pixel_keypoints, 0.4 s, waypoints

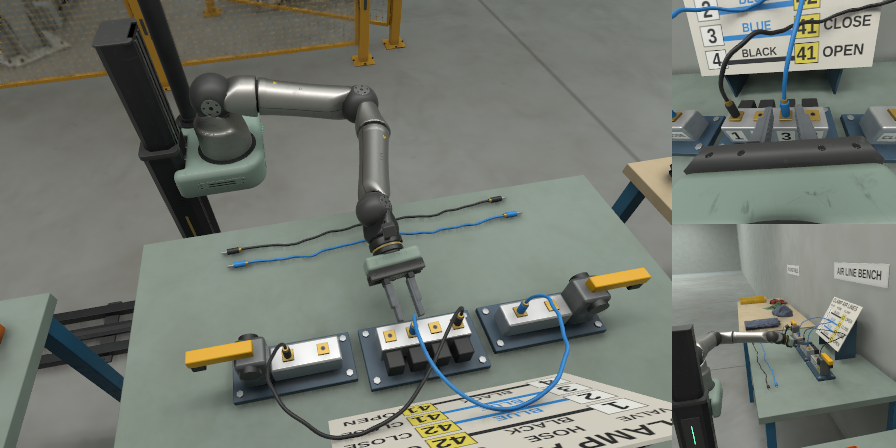R 141 170 797, 27 89 -36, -96 24 -14, 31. Base. Camera 821, -3 -64 -76

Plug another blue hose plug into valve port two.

R552475500586551524563565547 B500500500
